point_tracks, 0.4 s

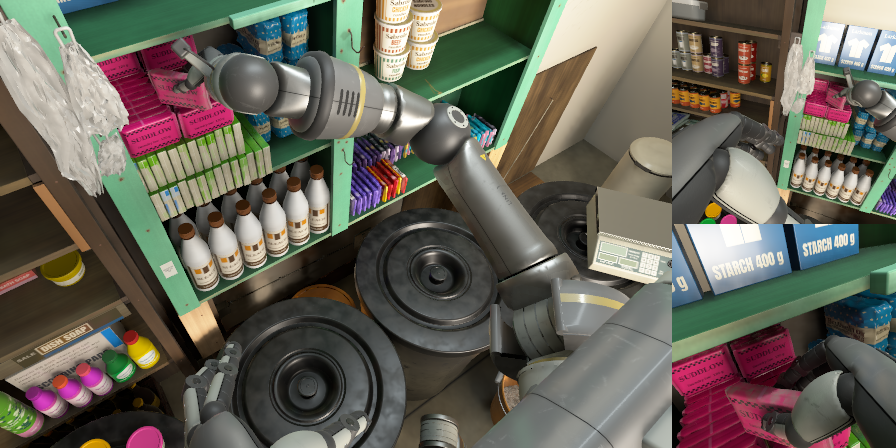R -241 -223 703, -81 21 55, 17 -81 56, 13, tips 13 26 104, 18 51 105, 3 51 105, -11 50 102, -23 48 92. L -31 113 304, 27 -14 95, 91 37 -21, 81, tips 13 10 103, 18 -89 104, 3 -89 105, -11 -90 102, -24 -88 86. Camera 1772, 2 -61 -79
0: (233.6, 48.6, 0.636)
1: (177.6, 87.5, 0.693)
2: (185.2, 74.3, 0.712)
3: (0.013, 0.026, 0.104)
4: (0.018, 0.051, 0.105)
5: (0.003, 0.051, 0.105)
6: (-0.011, 0.050, 0.102)
7: (-0.023, 0.048, 0.092)
10: (184.7, 529.4, 0.190)
11: (357.3, 423.3, 0.293)
12: (226.1, 357.4, 0.314)
13: (0.013, 0.010, 0.103)
14: (0.018, -0.089, 0.104)
15: (0.003, -0.089, 0.105)
16: (-0.011, -0.090, 0.102)
17: (-0.024, -0.088, 0.086)

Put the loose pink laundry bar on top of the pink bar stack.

0: (222.1, 39.6, 0.666)
1: (170.2, 74.9, 0.726)
2: (174.8, 67.4, 0.737)
3: (0.013, 0.047, 0.096)
4: (0.017, 0.039, 0.100)
5: (0.004, 0.046, 0.103)
6: (-0.010, 0.049, 0.102)
7: (-0.023, 0.046, 0.091)
10: (185.8, 530.7, 0.189)
11: (358.3, 423.9, 0.293)
12: (226.8, 357.8, 0.314)
